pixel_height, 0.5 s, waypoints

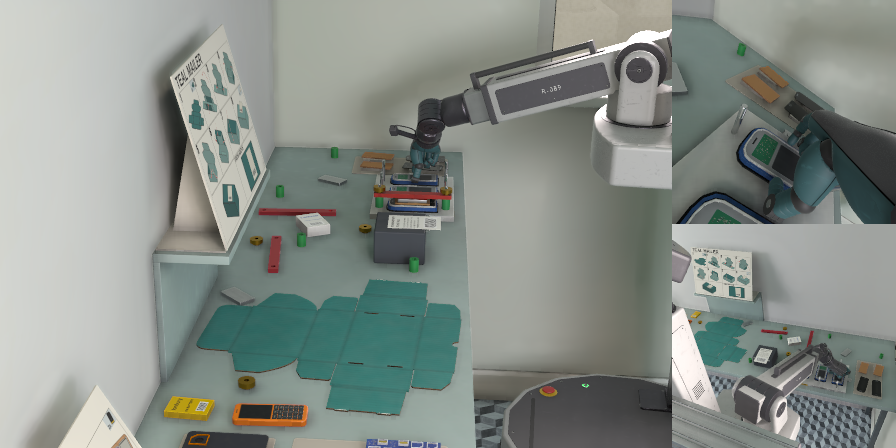R 202 917 2652, -12 99 1, 9 0 100, 26, tips 15 15 108, 16 80 106, 7 33 70, -7 28 64, -17 31 56. Base. Camera 941, 0 37 93, 100 0 0

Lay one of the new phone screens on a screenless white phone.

R417152079500506498501t500500500i500498499m499503516r498503513l499502514
